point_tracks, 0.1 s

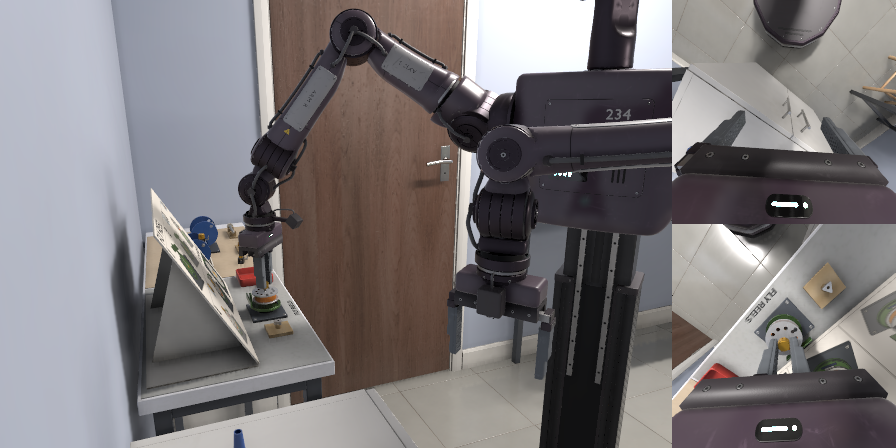R -158 124 1110, 3 96 27, -36 26 -90, 16. L 224 184 709, 3 96 27, 81 14 -57, 110. Base. Camera 486, -2 -96 -27
0: (259.4, 227.1, 1.078)
1: (267.2, 276.7, 1.126)
2: (259.1, 282.7, 1.094)
10: (500.2, 274.2, 0.677)
11: (543.4, 368.4, 0.672)
12: (451.5, 341.8, 0.746)
base: (0.000, 0.000, 0.000)

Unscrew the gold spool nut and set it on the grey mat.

0: (259.9, 222.1, 1.080)
1: (265.9, 273.2, 1.120)
2: (260.5, 276.2, 1.103)
10: (500.5, 274.3, 0.677)
11: (543.7, 368.4, 0.672)
12: (451.7, 341.8, 0.746)
